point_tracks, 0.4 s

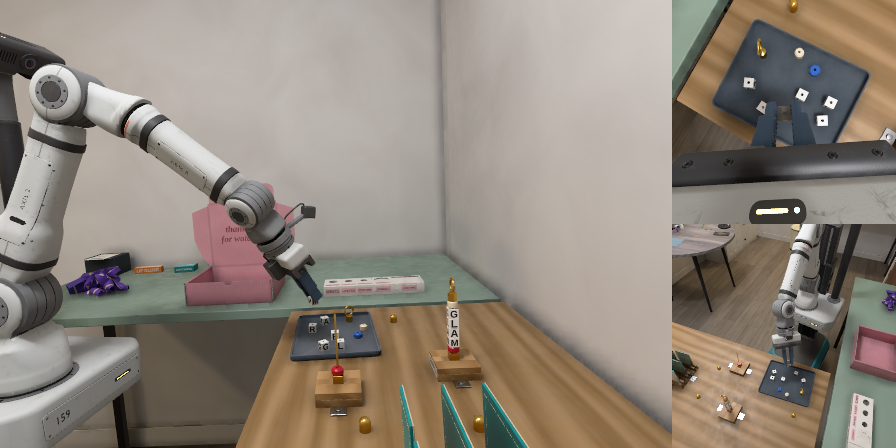R -47 141 806, 49 79 38, 54 7 -84, 15. Camera 329, -6 -99 -11
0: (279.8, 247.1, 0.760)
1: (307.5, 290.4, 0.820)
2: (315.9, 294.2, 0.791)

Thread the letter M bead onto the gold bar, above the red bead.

0: (280.5, 236.1, 0.679)
1: (318.5, 287.9, 0.717)
2: (321.3, 290.7, 0.698)
